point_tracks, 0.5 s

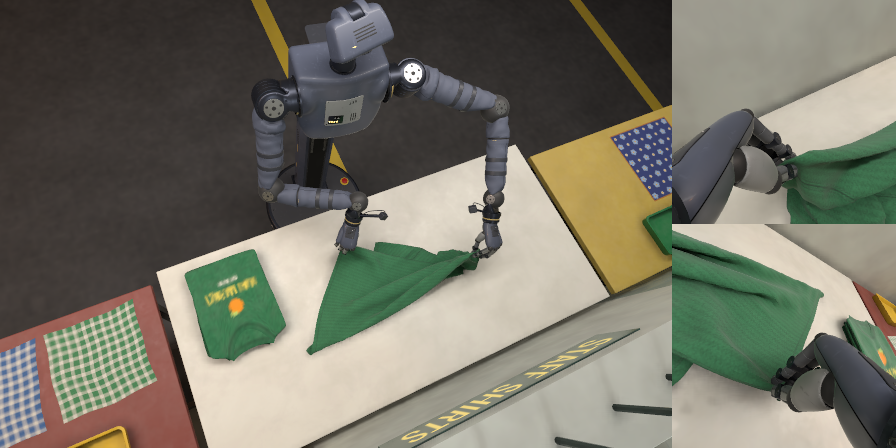R 48 89 1612, -11 34 93, -20 91 -36, 0, tips 16 40 125, 22 52 126, 4 50 124, -12 46 122, -28 49 109. L 528 113 1582, -33 63 70, -37 -77 52, 0, tips 15 -35 125, 22 -50 126, 2 -49 126, -13 -47 122, -27 -49 109. Base. Camera 1584, 11 -35 -93
0: (352.3, 236.3, 1.500)
1: (348.0, 243.6, 1.616)
2: (347.1, 248.5, 1.608)
3: (0.016, 0.040, 0.125)
4: (0.022, 0.052, 0.126)
5: (0.004, 0.050, 0.124)
6: (-0.012, 0.046, 0.122)
7: (-0.028, 0.049, 0.109)
10: (493.9, 233.3, 1.498)
11: (473.6, 250.9, 1.587)
12: (476.5, 255.1, 1.576)
13: (0.015, -0.035, 0.125)
14: (0.022, -0.050, 0.126)
15: (0.002, -0.049, 0.126)
16: (-0.013, -0.047, 0.122)
17: (-0.027, -0.049, 0.109)
base: (0.000, 0.000, 0.000)

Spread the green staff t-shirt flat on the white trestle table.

0: (352.6, 236.1, 1.498)
1: (348.2, 243.5, 1.614)
2: (347.3, 248.3, 1.607)
3: (0.020, 0.078, 0.105)
4: (0.018, 0.028, 0.115)
5: (0.005, 0.042, 0.120)
7: (-0.028, 0.050, 0.109)
10: (493.9, 233.3, 1.498)
11: (473.6, 250.8, 1.587)
12: (476.5, 255.1, 1.576)
13: (0.019, -0.073, 0.106)
14: (0.018, -0.028, 0.115)
15: (0.005, -0.037, 0.119)
17: (-0.028, -0.049, 0.109)
